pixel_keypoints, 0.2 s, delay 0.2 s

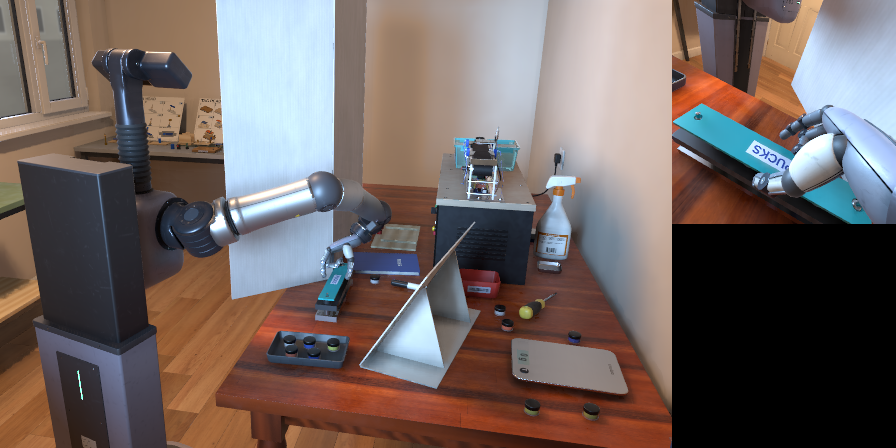R 0 133 1500, -10 97 -20, -98 -6 20, 32, tips 13 8 104, 13 70 105, 5 36 62, -8 34 55. Base. Camera 676, 1 -95 -32

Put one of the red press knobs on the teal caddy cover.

R504494485511562496490560489t500500500i500500500m500500501r500501499 B500500500
